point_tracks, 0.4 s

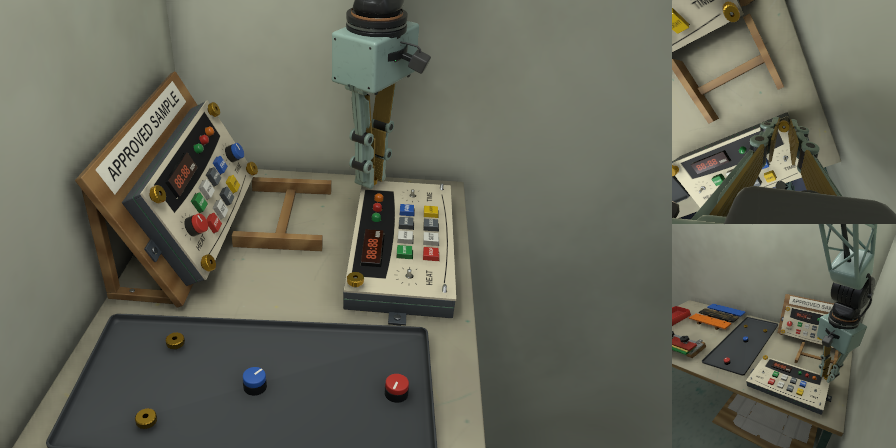R 58 -91 1109, -1 83 56, 61 -44 66, 20. Base. Camera 604, 0 -83 -56
0: (372.3, 102.1, 1.042)
1: (362.5, 173.4, 1.096)
2: (376.5, 164.2, 1.122)
base: (0.000, 0.000, 0.000)

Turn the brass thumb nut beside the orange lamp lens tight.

0: (372.3, 103.2, 1.043)
1: (360.7, 170.8, 1.107)
2: (378.7, 168.9, 1.113)
